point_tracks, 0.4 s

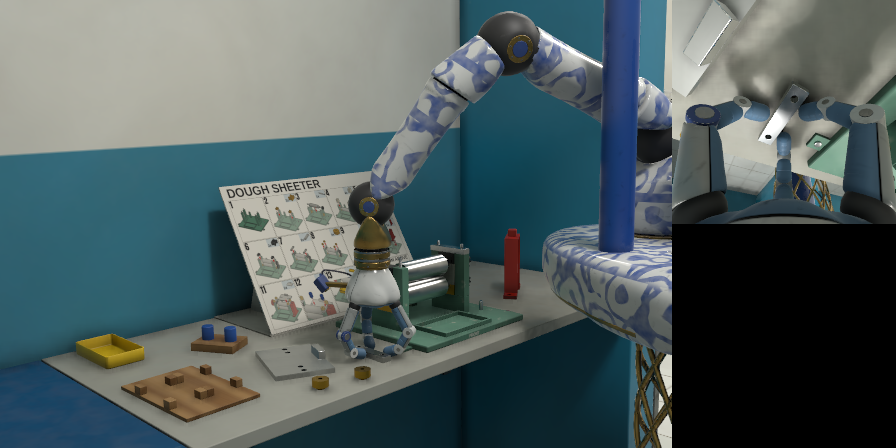R 62 217 1261, 2 99 15, 79 -11 61, 36, tips 0 -26 133, 23 13 133, -22 13 133. Base. Camera 407, -3 -99 -15
0: (371.3, 283.0, 1.244)
1: (359.3, 357.3, 1.244)
2: (384.6, 350.2, 1.278)
3: (0.000, -0.026, 0.133)
4: (0.023, 0.013, 0.133)
5: (-0.022, 0.013, 0.133)
base: (0.000, 0.000, 0.000)

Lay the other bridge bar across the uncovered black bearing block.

0: (371.2, 286.4, 1.244)
1: (359.3, 360.6, 1.245)
2: (384.5, 353.5, 1.279)
4: (0.023, 0.013, 0.132)
